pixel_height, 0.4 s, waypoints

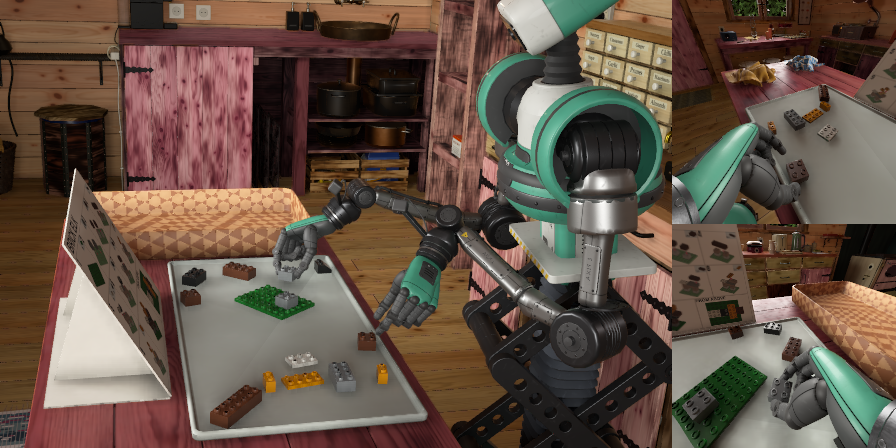R -67 673 1698, -22 82 -52, -92 0 40, 14, tips 15 27 124, 16 67 125, 7 43 69, -10 40 61, -21 40 55. L 109 653 1424, -58 81 0, -1 0 100, 29, tips 15 -16 124, 15 -77 125, 6 -43 74, -10 -40 66, -22 -39 59. Base. Camera 711, 1 32 95, 100 -4 0

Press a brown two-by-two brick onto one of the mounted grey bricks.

R273267061500520501487t502521493i502479493m500500496r500501497l500501497 L380320058t500500500i500501500m500500500r500500500l500500499 B500500500
